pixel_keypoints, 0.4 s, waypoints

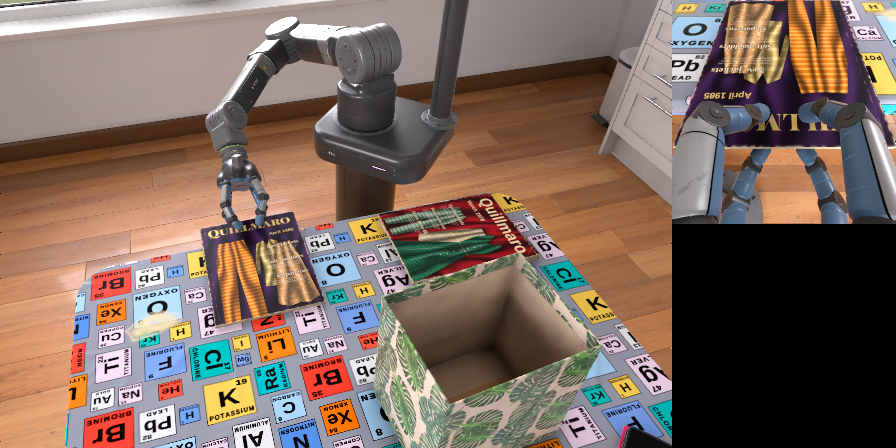R -194 0 1206, 24 95 -20, -79 31 53, 45, tips 0 -31 146, 30 0 146, 0 31 146, -31 0 146. Camera 817, 0 -74 -67

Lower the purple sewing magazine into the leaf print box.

R403428494423497495403508492t500503500i498500500m500498500r502500500
